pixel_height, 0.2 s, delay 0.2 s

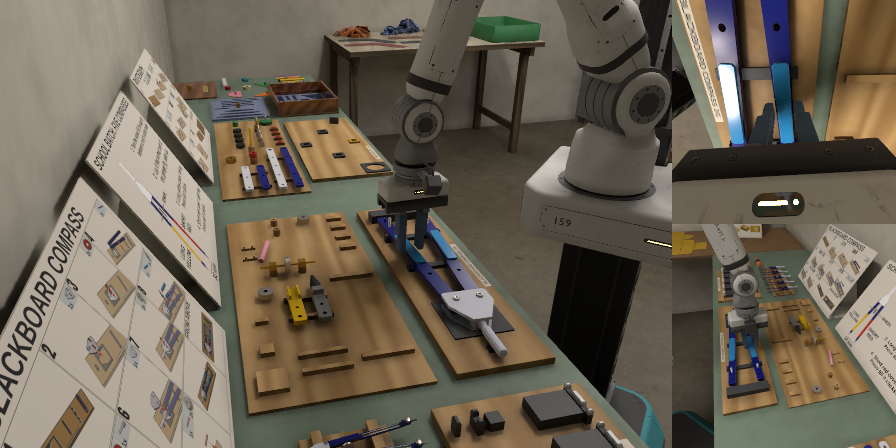R 124 473 886, 0 100 0, -96 0 -29, 23. Base. Camera 511, -1 44 90, 100 1 0

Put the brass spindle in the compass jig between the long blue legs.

R386229067500502500500 B500500500
